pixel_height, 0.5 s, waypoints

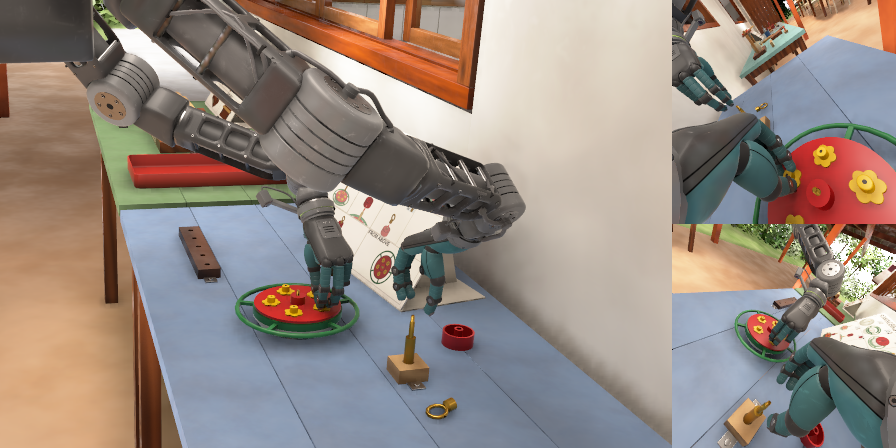R 156 510 1173, -2 100 4, -55 -4 83, 40, tips 15 19 125, 24 74 125, 7 74 125, -10 40 66. L 14 583 1315, 3 100 -4, -48 5 88, 5, tips 16 -34 125, 24 -54 125, 6 -54 125, -10 -43 57. Base. Camera 640, 2 32 95, 100 -6 0

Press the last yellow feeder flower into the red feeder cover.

R413319096500500500483t500510500i500491500m500490500r500500500 L322293066500500500505t500503500i500496500m500496500r500501500
